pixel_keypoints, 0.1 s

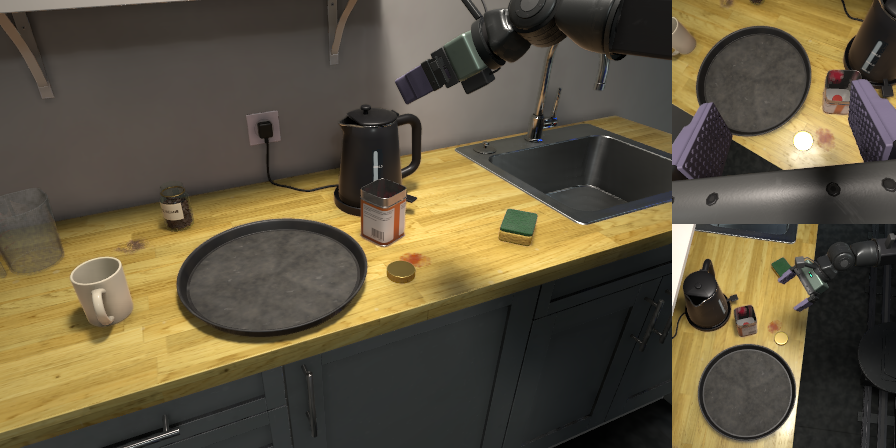R 133 -217 710, -68 25 69, 56 -44 71, 94. Base. Camera 552, -3 -86 -51

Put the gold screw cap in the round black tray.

R657233506569306506601281505 B500500500
